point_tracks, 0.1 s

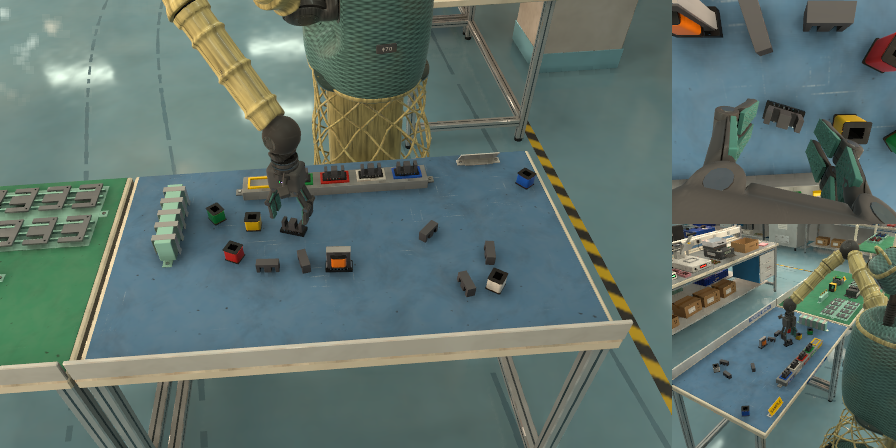R -112 -32 1410, 4 72 69, -95 -18 24, 74. Base. Camera 1027, -4 -71 -70
0: (285.5, 173.0, 1.327)
1: (307.9, 213.5, 1.399)
2: (273.0, 207.1, 1.421)
base: (0.000, 0.000, 0.000)

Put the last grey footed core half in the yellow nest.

0: (286.8, 177.7, 1.336)
1: (308.5, 217.9, 1.409)
2: (273.9, 211.0, 1.431)
